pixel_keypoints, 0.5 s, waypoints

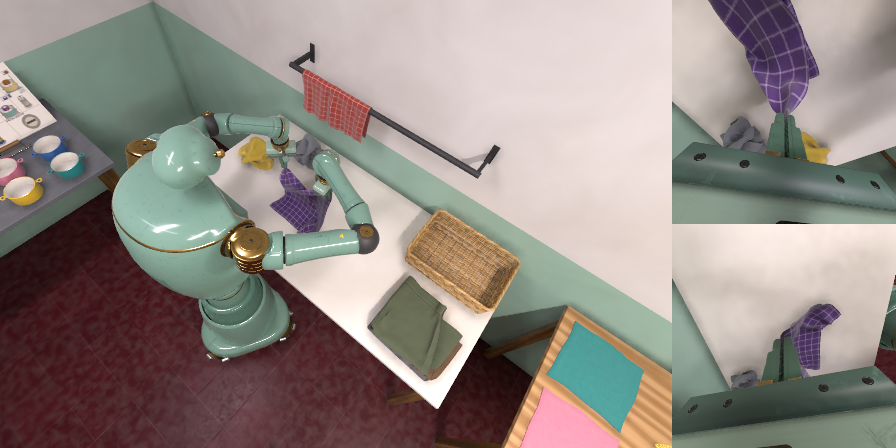R -29 -109 1261, 1 43 90, -58 74 -34, 2. L -215 -248 1369, -3 47 88, -100 7 -7, 2. Base. Camera 1288, 6 -51 -86

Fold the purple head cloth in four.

R490413475491440476490443479 L436361477440394479442393479 B500500500
